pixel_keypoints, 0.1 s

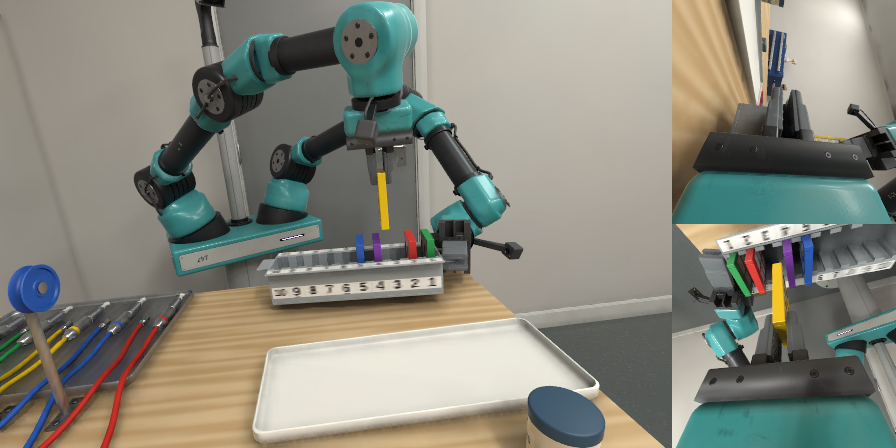R 70 -81 543, 12 86 49, -99 9 9, 11. L 192 57 554, -32 28 -91, -10 -96 -26, 8. Camera 291, -9 -96 -26

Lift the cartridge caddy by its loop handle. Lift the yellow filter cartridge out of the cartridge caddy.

R512287499528405498515407497 L617503493616527493617544490
